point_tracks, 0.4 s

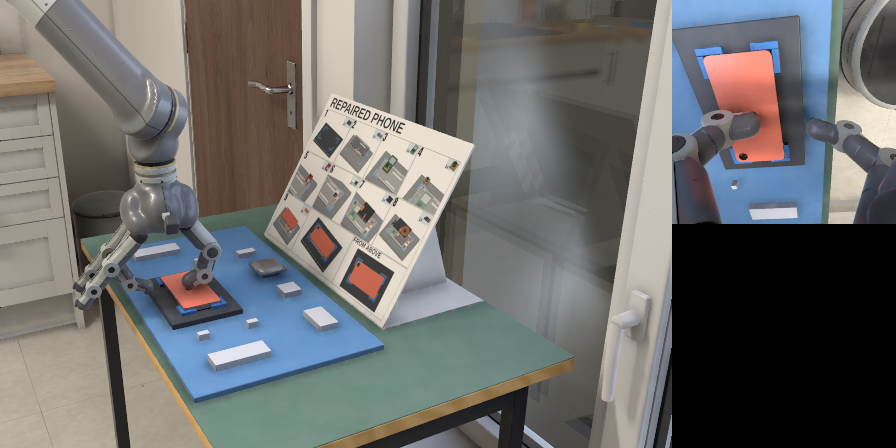R -261 98 1171, 1 93 37, -94 13 -32, 43, tips 0 -35 162, 30 125 157, 0 31 160, -30 125 157. Base. Camera 553, 0 -93 -36
0: (159.3, 213.9, 1.127)
1: (186.6, 283.0, 1.181)
2: (145.8, 289.4, 1.161)
3: (0.000, -0.035, 0.162)
4: (0.030, 0.125, 0.157)
5: (0.000, 0.031, 0.160)
6: (-0.030, 0.125, 0.157)
base: (0.000, 0.000, 0.000)

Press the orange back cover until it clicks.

0: (160.3, 212.5, 1.127)
1: (186.7, 282.1, 1.181)
2: (146.0, 288.0, 1.160)
3: (0.000, -0.034, 0.158)
4: (0.030, 0.124, 0.157)
5: (0.000, 0.032, 0.160)
